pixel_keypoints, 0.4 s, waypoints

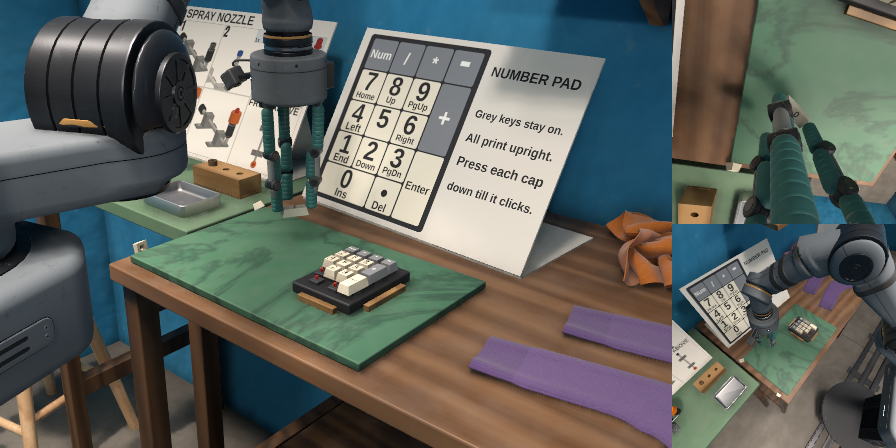R -62 -39 1024, 0 92 38, 28 37 -89, 39. Camera 1197, 1 -93 -37

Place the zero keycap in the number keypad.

R459347431443475421478487446
